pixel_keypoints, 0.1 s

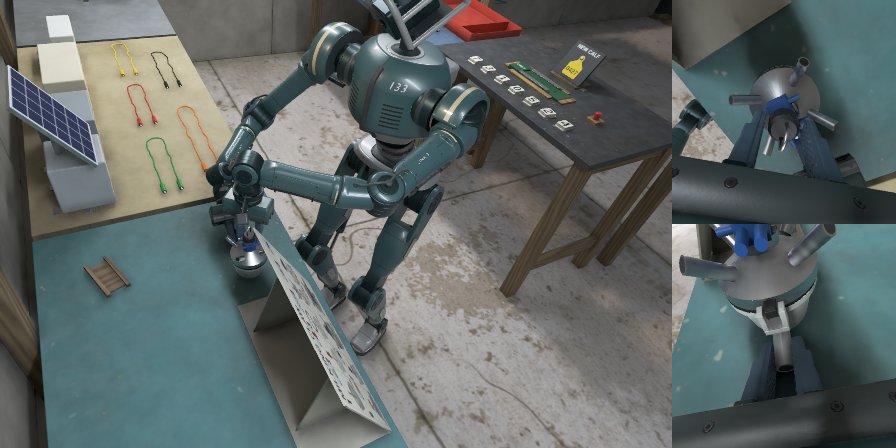R -259 58 1282, 31 94 -14, -89 23 -39, 18. L -215 26 1161, -12 71 70, -96 -26 10, 38. Base. Camera 983, 12 -71 -70

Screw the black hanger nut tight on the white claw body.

R393469500409529498400532501 L412460500404511500422518501 B500500500
